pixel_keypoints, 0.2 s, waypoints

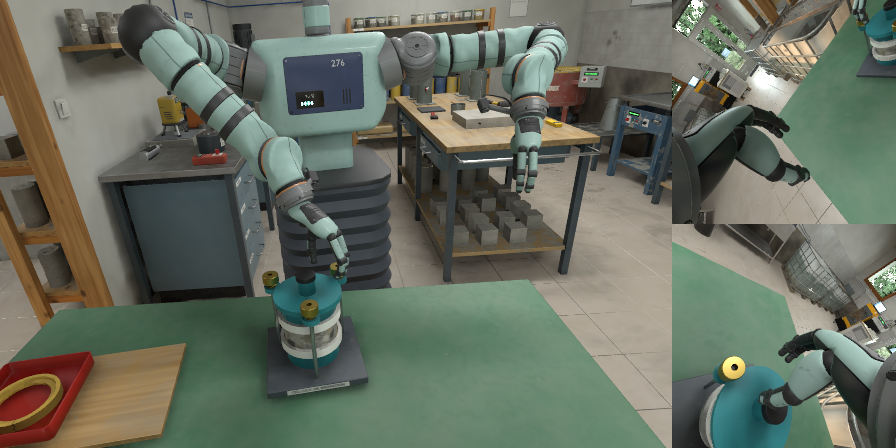R -17 71 721, 6 91 42, 69 27 -67, 54, tips 13 6 105, 20 73 106, 5 73 106. L 346 -82 773, 7 90 42, 18 -43 89, 56, tips 13 -5 105, 21 -73 106, 6 -73 105. Base. Camera 574, -7 -91 -42

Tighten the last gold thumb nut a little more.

R488459520473549502514557535t500500500i500500500m500500500 L690337500678424503687445497t500500500i500500500m500500500 B500500500
